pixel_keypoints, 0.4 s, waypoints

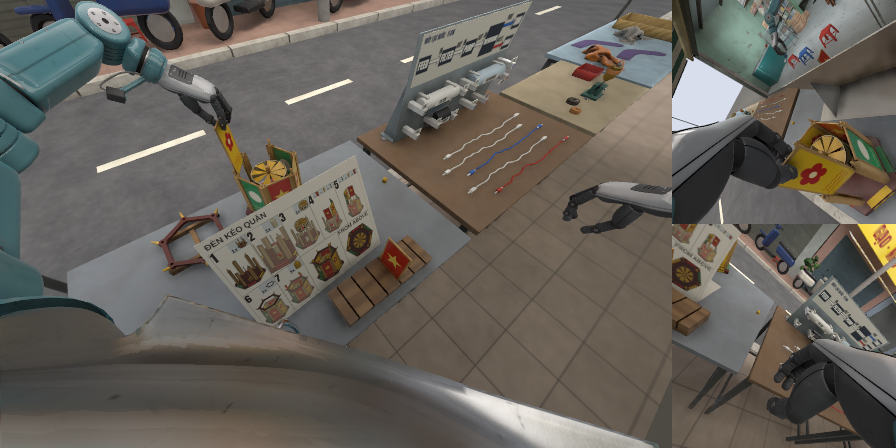R 540 -5 496, 1 53 85, -36 -79 50, 21, tips 15 29 124, 24 65 125, 6 65 125. L -297 -257 569, 6 37 93, -100 7 4, 1, tips 15 -40 124, 24 -55 126, 7 -56 125. Base. Head 15 56. Camera 647, 0 -56 -83

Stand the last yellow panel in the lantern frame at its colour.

R802440500750508497732483503t500500500i500500500m500500500 L373347663395395633399395633t500495498i499502499m500503498 B500500500 E499500
